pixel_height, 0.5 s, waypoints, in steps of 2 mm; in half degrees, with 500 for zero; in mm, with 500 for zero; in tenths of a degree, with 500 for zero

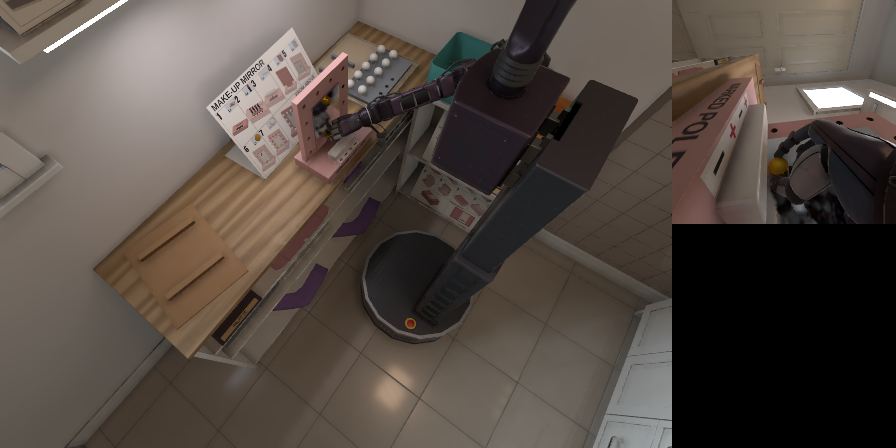R -50 942 792, -77 61 21, -54 -43 -72, 8, tips 11 25 103, 21 54 105, 6 36 58, -8 33 52, -18 33 47. Base. Camera 1817, -3 90 43, 100 4 0

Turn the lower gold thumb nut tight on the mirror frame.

R330135437550500464505t501496501i495502500m500500501r500500501l500500501 B500500500
